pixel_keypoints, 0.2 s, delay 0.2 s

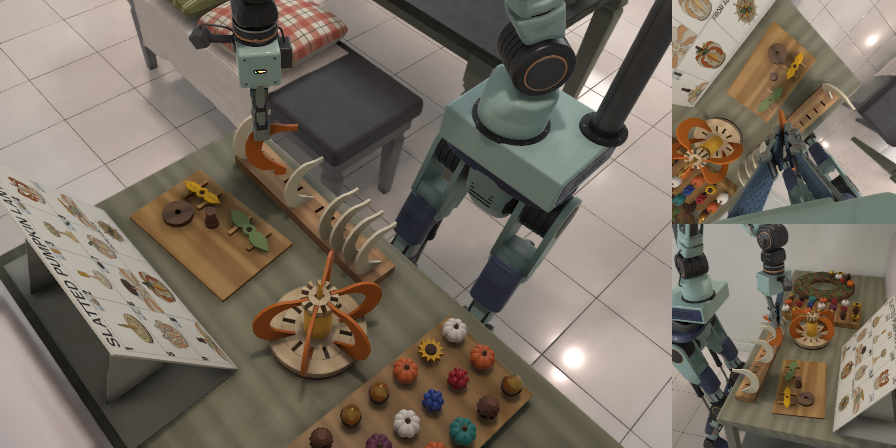R -125 -161 994, -6 61 79, -19 -79 59, 4. Base. Camera 939, 6 -61 -79

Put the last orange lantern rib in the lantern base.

R427314461429407466432394464 B500500500
